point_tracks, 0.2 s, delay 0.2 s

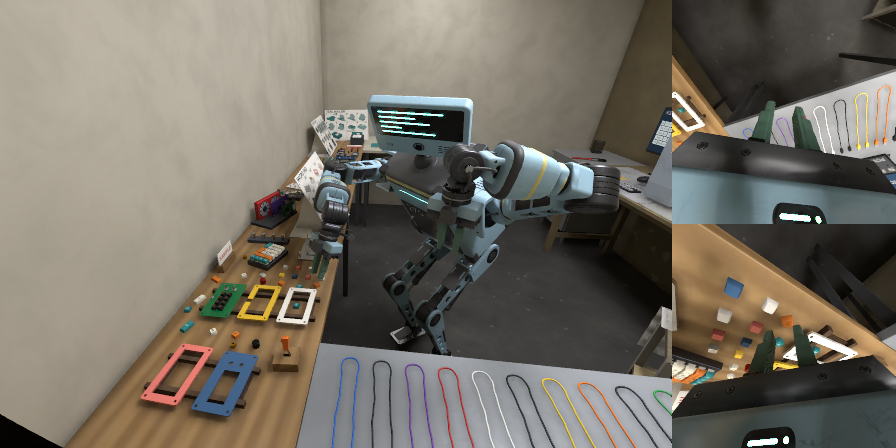R -60 159 995, -27 93 24, 62 36 -70, 26. L 275 53 746, 2 88 47, 76 29 -58, 26. Base. Camera 645, -1 -89 -46
0: (326.4, 237.7, 0.966)
1: (312.8, 268.2, 1.011)
2: (320.9, 274.8, 0.979)
10: (454.9, 199.7, 0.690)
11: (456.1, 247.8, 0.733)
12: (438.0, 241.6, 0.759)
base: (0.000, 0.000, 0.000)

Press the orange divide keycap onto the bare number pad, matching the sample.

0: (327.0, 242.4, 0.967)
1: (313.1, 272.5, 1.012)
2: (321.2, 279.3, 0.980)
10: (454.9, 199.8, 0.690)
11: (456.1, 247.8, 0.733)
12: (438.0, 241.7, 0.759)
